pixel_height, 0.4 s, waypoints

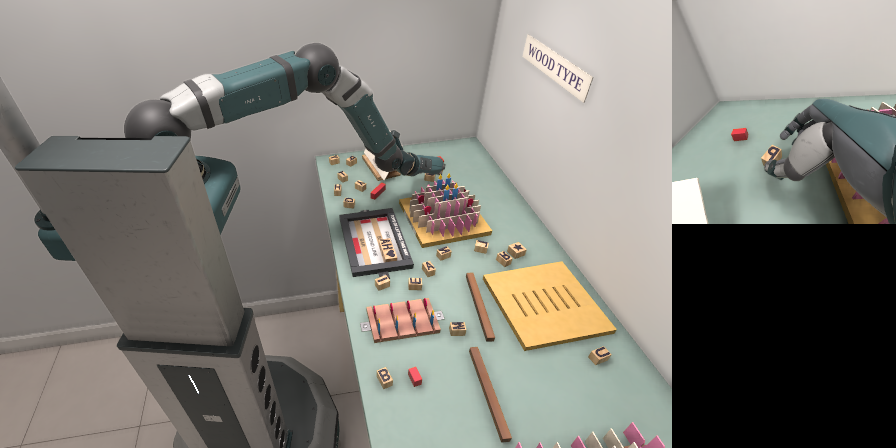R 252 772 1122, 15 72 68, 98 -3 -18, 25, tips 15 19 124, 15 75 125, 7 43 74. Base. Camera 824, -4 66 75, 100 5 0

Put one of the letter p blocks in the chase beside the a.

R430172028500499500493t500505500i500495500m500500500 B500500500
